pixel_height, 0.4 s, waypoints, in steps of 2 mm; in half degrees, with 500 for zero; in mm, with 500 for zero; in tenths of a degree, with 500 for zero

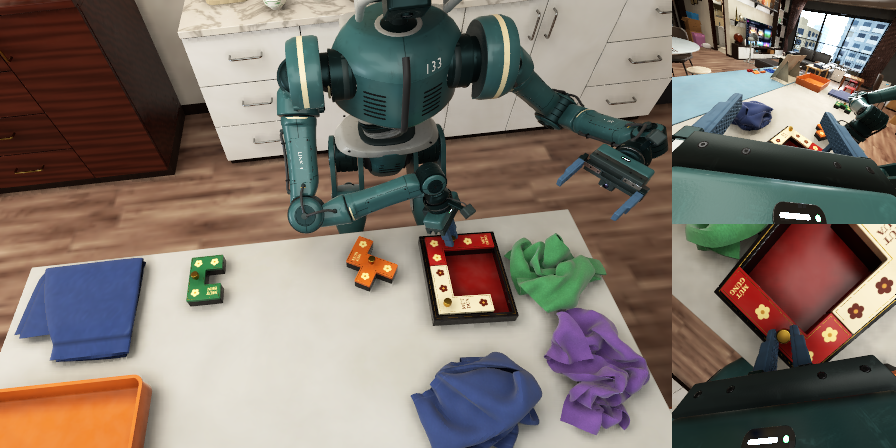R 239 961 627, 33 92 -20, -51 0 -86, 18. L 464 706 550, -78 7 -63, -63 2 78, 110. Base. Camera 1785, -5 81 58, 100 6 0

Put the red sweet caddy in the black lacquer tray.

R450237412500501500514 L588195540 B500500500
